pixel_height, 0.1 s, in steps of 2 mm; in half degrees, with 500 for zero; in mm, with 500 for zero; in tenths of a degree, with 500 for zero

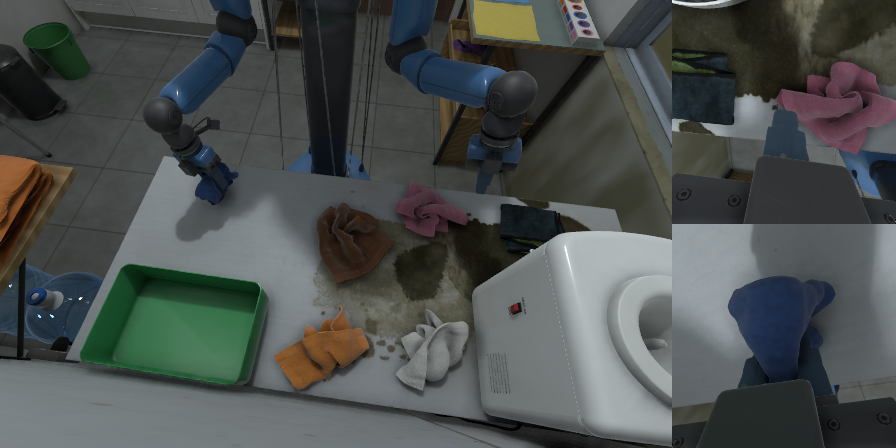R -309 710 489, 23 97 -10, -89 25 37, 24. L 348 587 403, 15 97 -20, -93 20 29, 0. Base. Camera 1540, 2 89 46, 100 -2 0

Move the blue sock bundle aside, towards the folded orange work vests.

R203178414500484498497 L481185476 B500500500
